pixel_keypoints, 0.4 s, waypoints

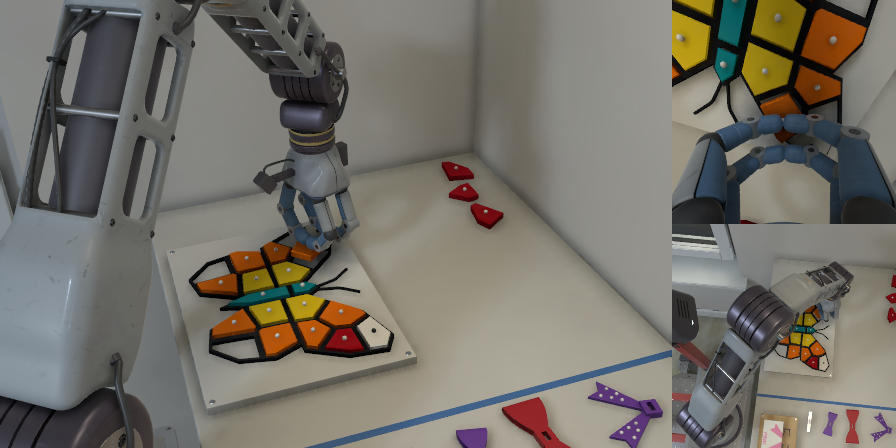R -23 24 1176, 5 85 52, -64 -38 67, 0, tips 18 -8 130, 18 7 131, -18 6 130, -18 -6 130. Base. Camera 1468, -5 -85 -52

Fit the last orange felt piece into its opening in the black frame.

R478419504t500503498i500494497m500495497r500505497
